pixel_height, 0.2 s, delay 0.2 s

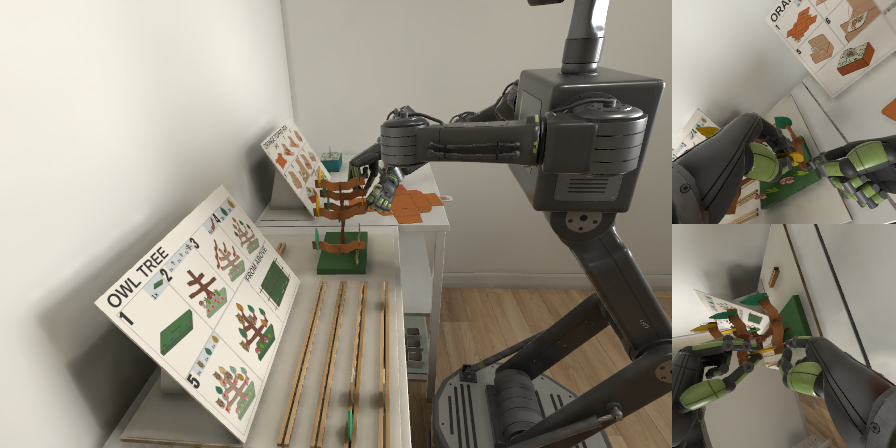R 103 433 1033, 10 -33 -94, -67 67 -31, 0, tips 33 78 95, 29 110 121, 5 40 64, -10 37 59, -22 37 55. L 48 400 1022, -11 99 -11, 99 10 -8, 0, tips 15 -39 124, 24 -52 125, 6 -52 125, -10 -43 56, -22 -42 51. Base. Camera 554, -3 44 90, 100 7 0

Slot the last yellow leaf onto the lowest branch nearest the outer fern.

R380196123500500500500t500501499i500500501m500500500r500500500l500500500 L361191146500500500500t501487495i498506497m500507496r500500500l500500500 B500500500
